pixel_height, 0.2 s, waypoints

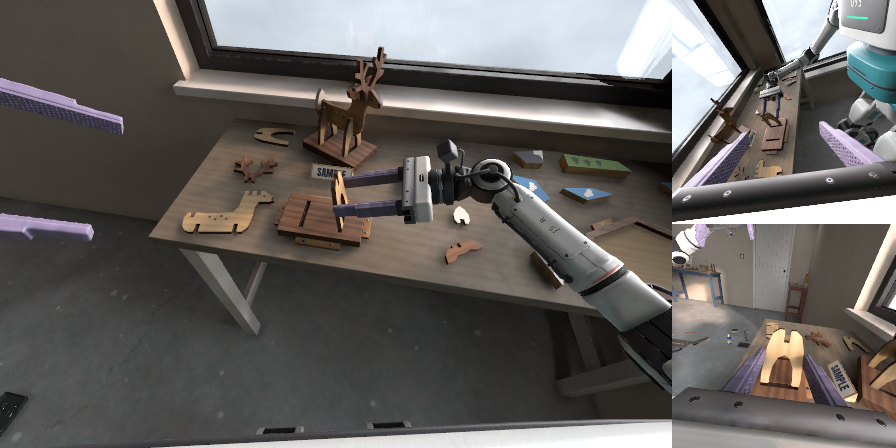R 16 408 393, -94 31 17, 18 1 98, 69. L -268 211 239, 85 49 19, 5 27 -96, 128. Base. Head -2 52. Camera 501, 0 79 62, 100 0 0

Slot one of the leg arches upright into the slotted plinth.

R343197088500500500487
